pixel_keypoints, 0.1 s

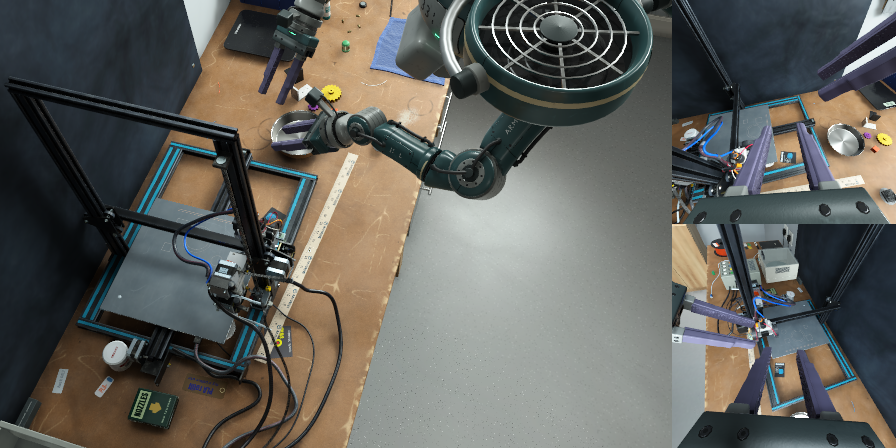R -130 -268 1395, -42 85 32, -79 -51 34, 36. L -107 -175 1383, -71 0 70, 43 -78 45, 36. Camera 1472, -2 -51 -86

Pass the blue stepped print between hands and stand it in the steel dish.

R459223499445313499426297497 L486360502450353501438380503
